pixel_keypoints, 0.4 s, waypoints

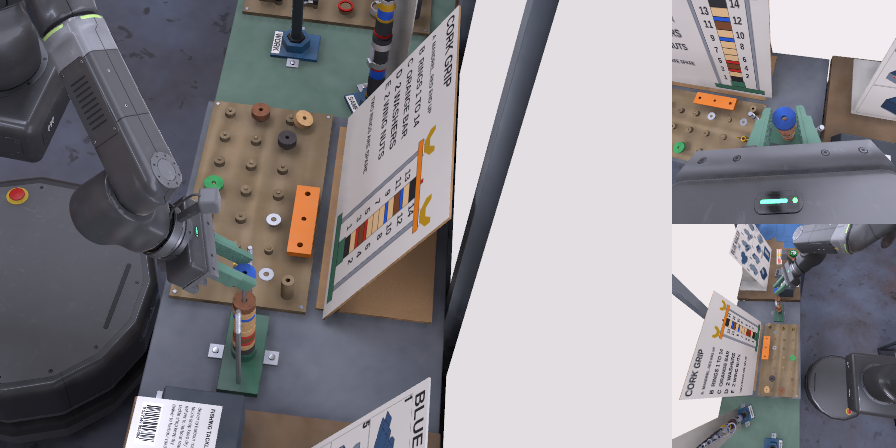R -122 61 1447, 65 37 67, 16 79 -59, 30. Base. Camera 1402, 7 -61 -79

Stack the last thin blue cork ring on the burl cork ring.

R341529510405556509409598511 B500500500
